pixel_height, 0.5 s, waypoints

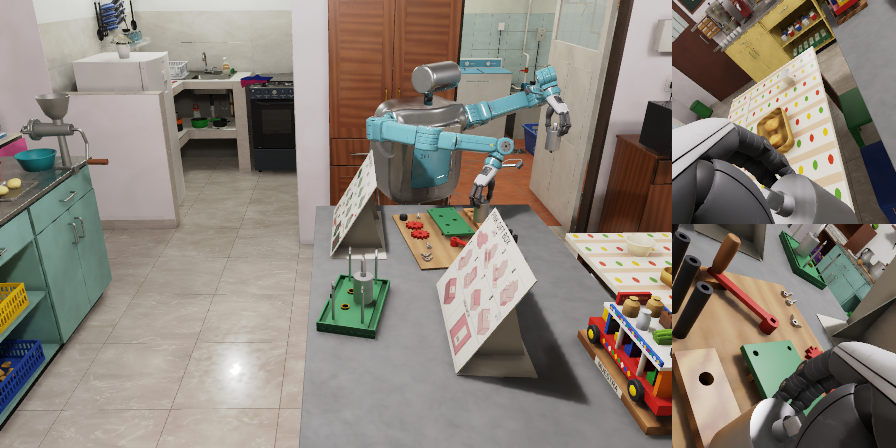R 548 756 1882, 0 100 0, -80 0 -60, 48, tips 16 13 124, 24 76 125, 6 76 125. L 864 534 2086, 0 100 1, -42 -1 91, 47, tips 15 -15 125, 24 -78 125, 6 -78 125. Base. Camera 854, 0 41 91, 100 1 0

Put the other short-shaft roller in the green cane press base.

R481196120500500500485t502534492i498482497m500482495 L554129324500500500485t502467491i498518496m501517495 B500500500
